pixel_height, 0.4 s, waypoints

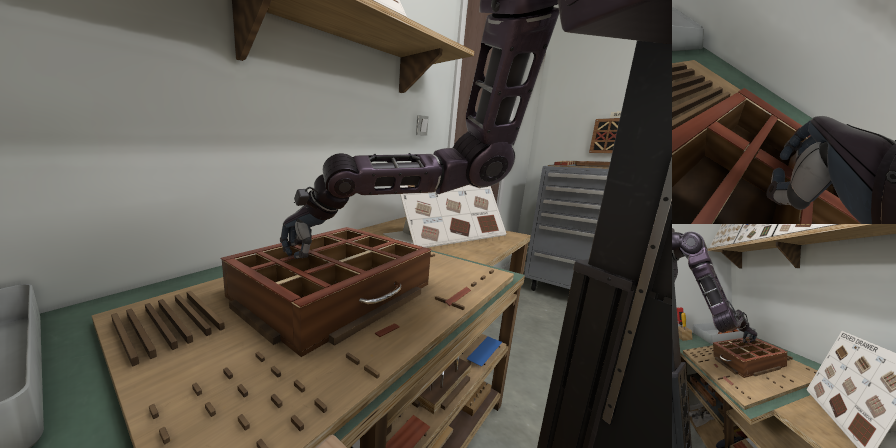R -89 222 595, -15 98 -13, -67 0 74, 8, tips 14 22 91, 16 48 92, 5 38 52, -8 35 47, -18 35 43. Base. Camera 322, 0 25 97, 100 0 0

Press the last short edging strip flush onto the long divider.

R298255107500500500506t500498499i499510499m500499508r500499507l500499505 B500500500
